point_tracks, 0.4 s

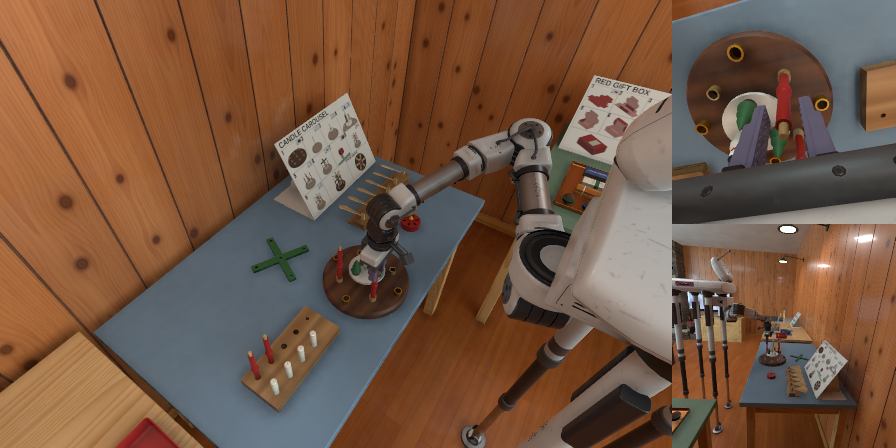R 107 128 1034, 0 70 72, -58 59 -57, 30. Base. Camera 990, 0 -70 -72
0: (379.3, 241.4, 0.947)
1: (380.3, 265.3, 1.048)
2: (370.6, 277.6, 1.020)
base: (0.000, 0.000, 0.000)

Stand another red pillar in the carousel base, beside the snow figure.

0: (376.1, 229.2, 0.905)
1: (377.8, 254.8, 1.006)
2: (366.8, 268.4, 0.976)
